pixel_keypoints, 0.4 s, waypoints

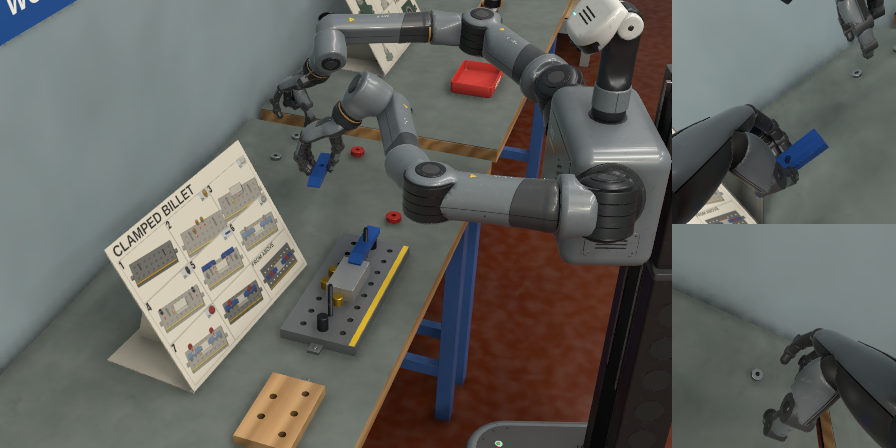R -100 -254 2225, 1 83 56, -75 -36 55, 43, tips 17 5 120, 27 85 120, 6 44 75, -13 40 67. L -33 -128 2002, 0 83 56, 97 15 -21, 22, tips 17 -28 123, 25 -67 125, 6 -67 124, -14 -66 121. Camera 2025, -1 -83 -56

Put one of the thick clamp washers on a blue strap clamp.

R440306527448377529436367525t500510488i499489489m500500500r500500500 L485346484490424484480418486t502477492i499513496m500506498r500505499
